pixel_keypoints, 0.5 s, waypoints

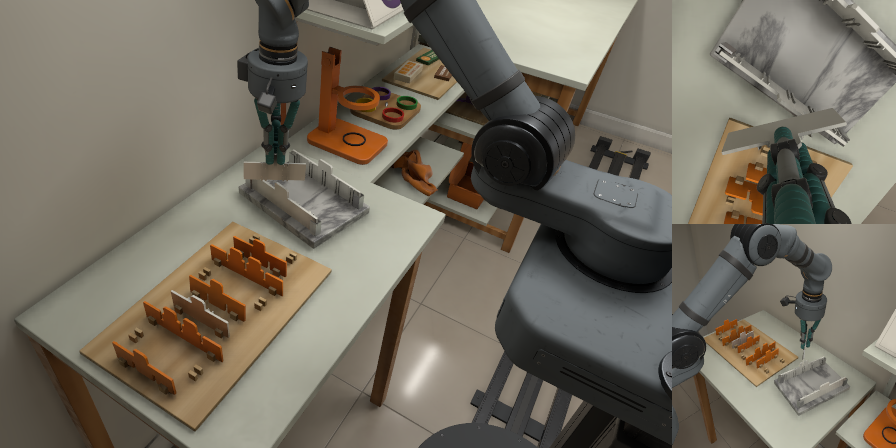R -116 -130 1006, -10 75 65, 80 -33 50, 8. Camera 1535, 7 -75 -66

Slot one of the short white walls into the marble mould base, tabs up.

R446274584441360574445354574
